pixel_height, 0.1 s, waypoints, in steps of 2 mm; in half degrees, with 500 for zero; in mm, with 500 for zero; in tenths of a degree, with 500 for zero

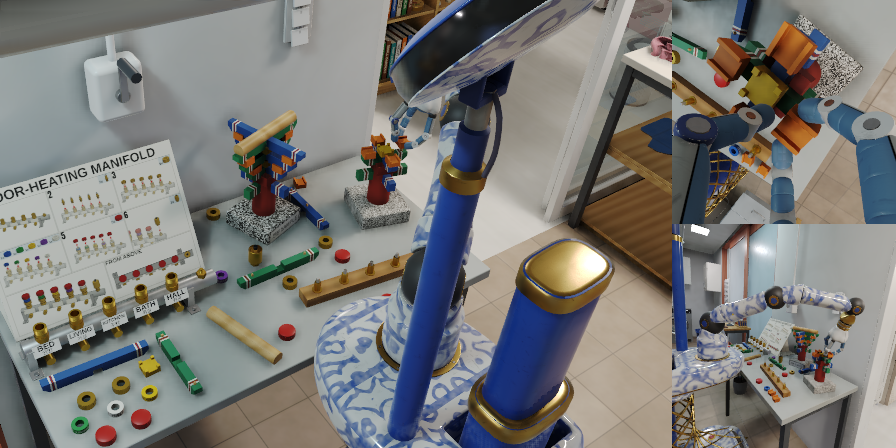R 244 1010 1531, -37 91 -19, 82 42 39, 25, tips 0 -17 146, 20 9 147, -21 10 146. Base. Camera 1964, 6 64 76, 100 -9 0

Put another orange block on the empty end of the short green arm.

R400139475500501499485t500500500i495499498m504500499
